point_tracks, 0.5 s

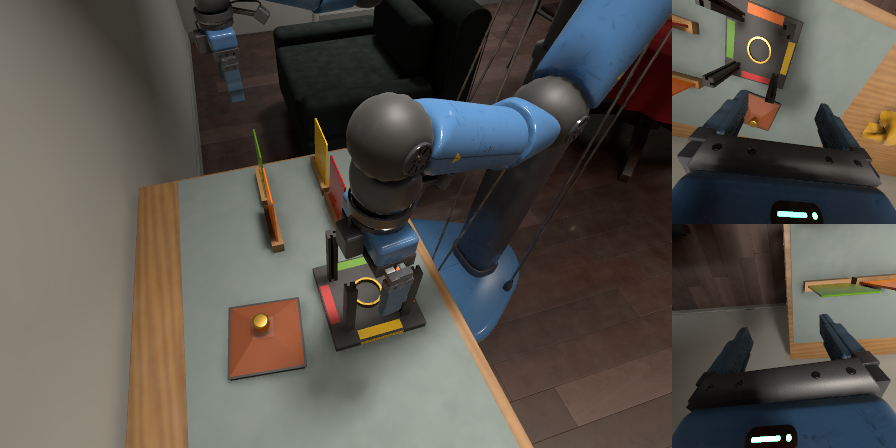R -223 -298 799, 1 63 78, 39 71 -58, 94. L 48 65 501, 0 63 78, 39 71 -58, 94. Base. Camera 661, 0 -63 -78
0: (216.0, 24.3, 0.705)
1: (224.4, 70.3, 0.832)
2: (236.5, 96.9, 0.765)
10: (378.2, 213.5, 0.408)
11: (390.9, 307.9, 0.468)
12: (352.9, 240.3, 0.535)
base: (0.000, 0.000, 0.000)

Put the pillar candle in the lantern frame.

0: (216.8, 24.6, 0.700)
1: (225.0, 70.5, 0.827)
2: (237.3, 97.6, 0.761)
10: (381.4, 218.5, 0.406)
11: (393.3, 312.4, 0.467)
12: (354.9, 243.7, 0.532)
base: (-0.003, 0.103, -0.089)
